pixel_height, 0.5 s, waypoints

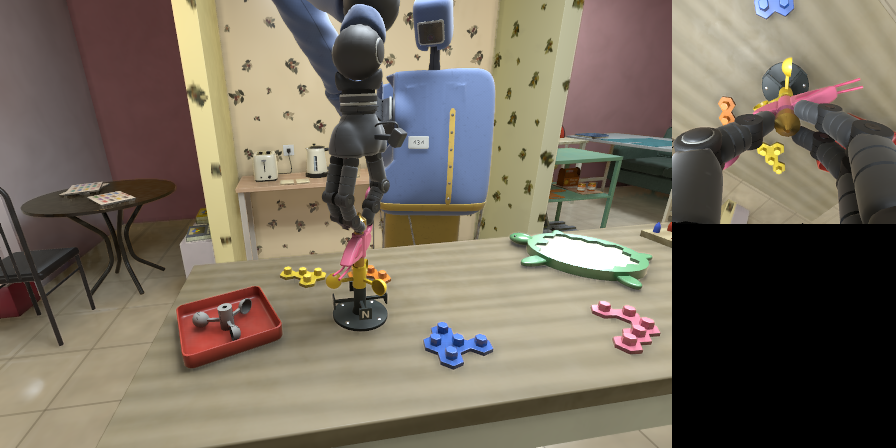R 36 202 586, 0 100 0, -70 0 -71, 17, tips 0 -20 177, 15 20 178, -15 19 178. Camera 403, -1 34 94, 100 4 0

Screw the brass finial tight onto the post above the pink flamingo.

R360217201500600500484t500516493i500488496m500487495
